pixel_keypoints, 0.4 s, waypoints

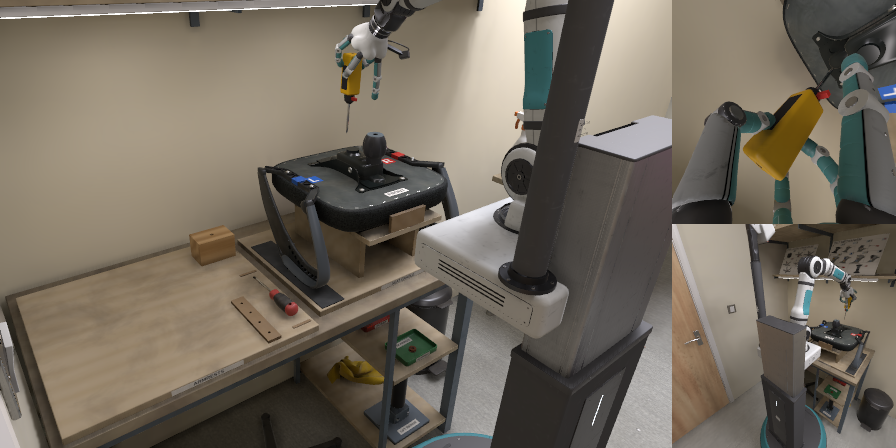R 41 -424 1400, -43 39 81, -81 24 -54, 40, tips 0 -30 144, 96 -31 142, 15 22 146, -19 20 146, -89 -29 145. Base. Camera 791, 2 -89 -46

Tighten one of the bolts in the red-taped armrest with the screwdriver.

R565224548548265541536267548t501531481i500500500m501477490r501475488l500500499 B500500500
